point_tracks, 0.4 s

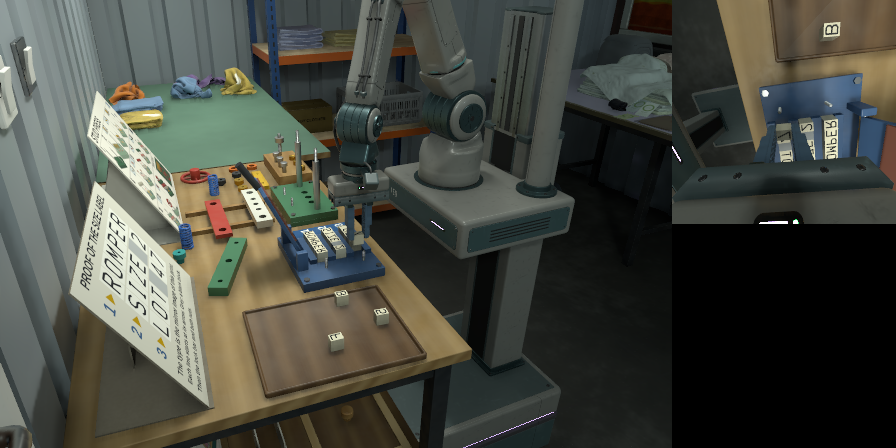R 44 16 1048, 1 89 45, -95 14 -26, 21. Base. Camera 569, -1 -89 -46
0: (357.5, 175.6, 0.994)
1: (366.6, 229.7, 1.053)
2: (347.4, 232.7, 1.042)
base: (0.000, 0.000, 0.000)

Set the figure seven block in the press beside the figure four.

0: (358.4, 181.2, 1.003)
1: (362.6, 235.1, 1.060)
2: (353.5, 236.8, 1.054)
